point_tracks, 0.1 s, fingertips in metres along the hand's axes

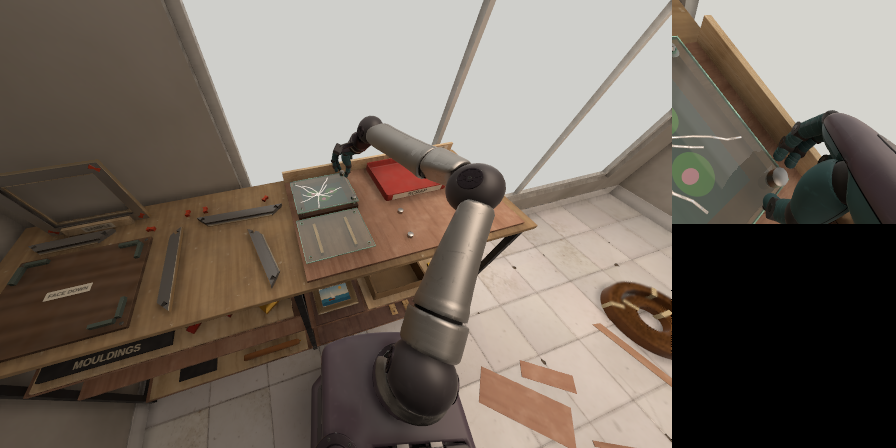R 23 -205 871, 1 64 76, -61 -60 52, 34, tips 15 22 124, 24 71 125, 7 72 125, -10 40 64, -22 40 57. Base. Camera 613, 0 -64 -77
0: (341.3, 141.9, 0.779)
1: (345.4, 173.7, 0.857)
2: (336.8, 167.0, 0.885)
3 thumb: (0.015, 0.022, 0.124)
4 index: (0.024, 0.071, 0.125)
5 middle: (0.007, 0.072, 0.125)
6 ring: (-0.010, 0.040, 0.064)
7 little: (-0.022, 0.040, 0.057)
base: (0.000, 0.000, 0.000)

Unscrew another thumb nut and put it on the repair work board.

0: (341.8, 142.1, 0.778)
1: (341.6, 174.7, 0.853)
2: (340.4, 166.3, 0.887)
4 index: (0.023, 0.071, 0.125)
5 middle: (0.006, 0.071, 0.125)
6 ring: (-0.010, 0.041, 0.065)
7 little: (-0.022, 0.040, 0.058)
